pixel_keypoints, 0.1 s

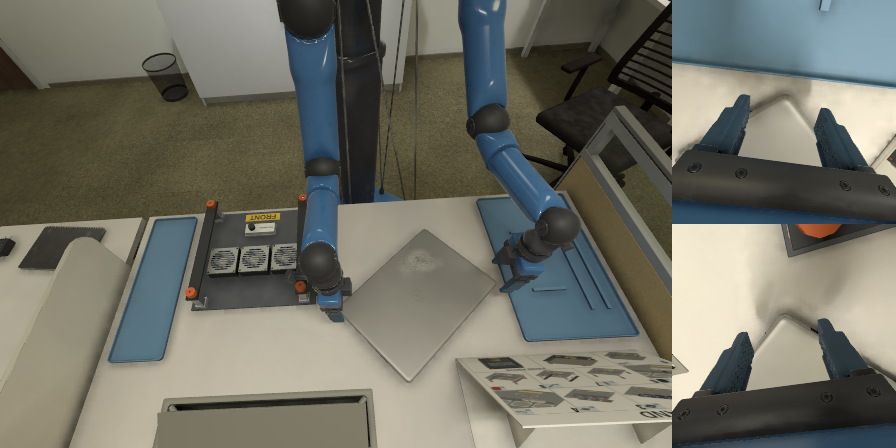R 6 197 817, 18 56 81, 3 -83 56, 70. L 427 129 836, -6 56 83, -3 83 -56, 70. Base. Camera 1598, -6 -56 -83

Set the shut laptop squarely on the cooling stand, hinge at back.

R492593523 L685546520665603519657556517 B500500500
